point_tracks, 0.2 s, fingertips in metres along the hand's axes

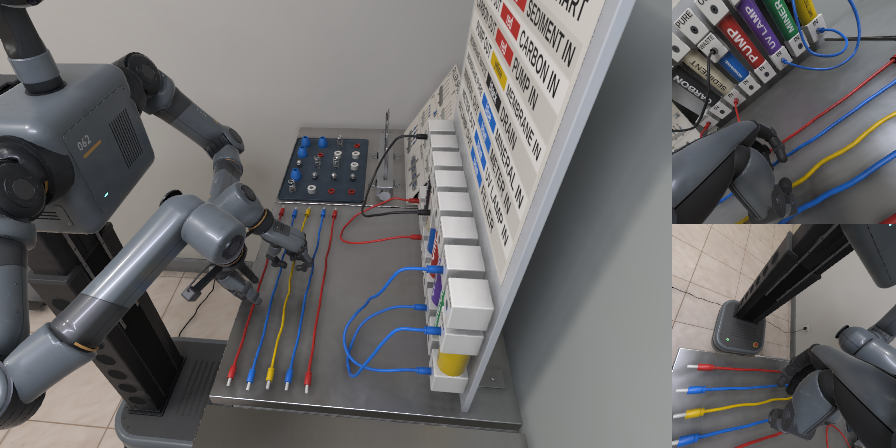R -170 138 810, 46 67 58, -65 -19 74, 30, tips 17 23 123, 26 70 124, 6 70 124, -15 70 121. L -108 107 1021, 2 74 67, -100 -1 5, 10, tips 17 -28 108, 26 -65 109, 6 -44 75, -13 -40 67. Base. Camera 791, -3 -74 -67
0: (209.1, 255.1, 0.740)
1: (254.5, 297.7, 0.791)
2: (242.0, 289.6, 0.828)
3 thumb: (0.017, 0.023, 0.123)
4 index: (0.026, 0.070, 0.124)
5 middle: (0.006, 0.070, 0.124)
6 ring: (-0.015, 0.070, 0.121)
10: (286.3, 231.3, 0.940)
11: (285.1, 266.4, 1.021)
12: (297.2, 266.6, 1.020)
13 thumb: (0.017, -0.028, 0.108)
14 index: (0.026, -0.065, 0.109)
15 middle: (0.006, -0.044, 0.075)
16 ring: (-0.013, -0.040, 0.067)
base: (0.000, 0.000, 0.000)

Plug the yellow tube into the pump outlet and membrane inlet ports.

0: (209.1, 255.4, 0.740)
1: (254.4, 298.0, 0.791)
2: (241.9, 289.8, 0.828)
3 thumb: (0.017, 0.023, 0.124)
4 index: (0.025, 0.070, 0.124)
10: (285.5, 240.5, 0.945)
11: (284.4, 274.9, 1.026)
12: (296.4, 274.7, 1.026)
14 index: (0.025, -0.064, 0.109)
